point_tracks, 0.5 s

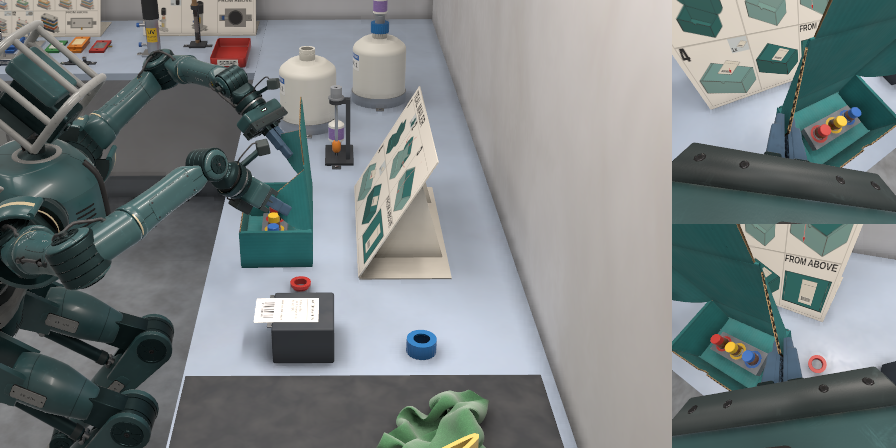R -106 -32 1765, 63 37 69, 60 34 -73, 2. L -108 -165 2013, 63 77 -5, -59 44 -68, 2. Base. Camera 978, 0 -88 -48
0: (239.6, 183.1, 1.682)
1: (278.6, 205.2, 1.773)
2: (284.8, 208.8, 1.757)
10: (254.6, 110.0, 2.019)
11: (284.6, 152.3, 2.005)
12: (290.7, 148.7, 2.020)
base: (0.000, 0.000, 0.000)

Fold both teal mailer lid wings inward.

0: (219.4, 184.8, 1.752)
1: (272.0, 206.8, 1.802)
2: (273.0, 211.0, 1.784)
10: (231.7, 133.1, 1.981)
11: (276.7, 162.9, 1.989)
12: (278.7, 158.9, 2.006)
